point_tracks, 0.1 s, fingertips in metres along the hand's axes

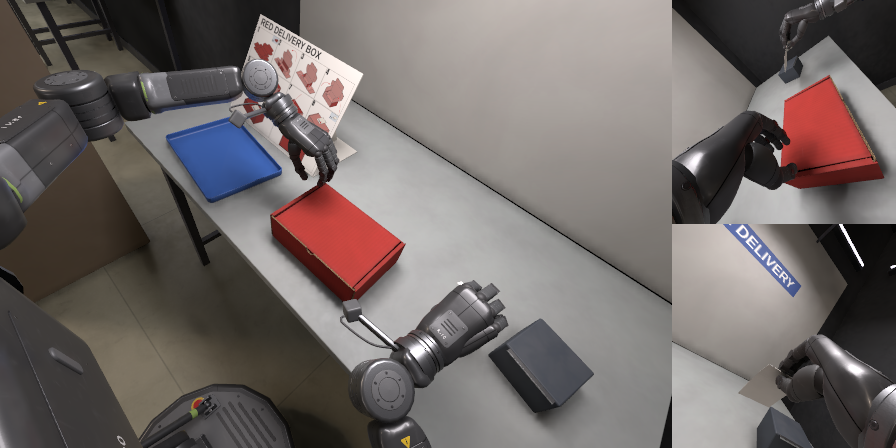R 222 121 512, 62 1 79, 54 -74 -41, 0, tips 15 44 123, 20 54 125, 5 56 124, -12 50 121, -27 53 109. L -53 -105 713, 7 69 72, -88 -29 37, 29, tips 15 -24 124, 21 -69 125, 4 -69 125, -13 -70 121, -28 -72 110. Base. Camera 635, 11 -62 -78
0: (446.7, 313.3, 0.417)
1: (467.4, 301.2, 0.516)
2: (476.2, 293.3, 0.508)
3 thumb: (0.015, 0.044, 0.123)
4 index: (0.020, 0.054, 0.125)
5 middle: (0.005, 0.056, 0.124)
6 ring: (-0.012, 0.050, 0.121)
7 little: (-0.027, 0.053, 0.109)
10: (304.4, 128.5, 0.627)
11: (302.6, 174.1, 0.723)
12: (321.2, 179.3, 0.704)
13 thumb: (0.015, -0.024, 0.124)
14 index: (0.021, -0.069, 0.125)
15 middle: (0.004, -0.069, 0.125)
16 ring: (-0.013, -0.070, 0.121)
17 little: (-0.028, -0.072, 0.110)
base: (0.000, 0.000, 0.000)

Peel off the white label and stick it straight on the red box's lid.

0: (411.3, 287.2, 0.435)
1: (435.9, 278.1, 0.536)
2: (443.7, 270.0, 0.527)
3 thumb: (0.016, 0.053, 0.120)
4 index: (0.020, 0.044, 0.121)
5 middle: (0.004, 0.052, 0.123)
7 little: (-0.027, 0.052, 0.109)
10: (304.4, 128.5, 0.627)
11: (302.5, 174.1, 0.723)
12: (321.3, 179.4, 0.704)
15 middle: (0.003, -0.070, 0.125)
17 little: (-0.028, -0.073, 0.110)
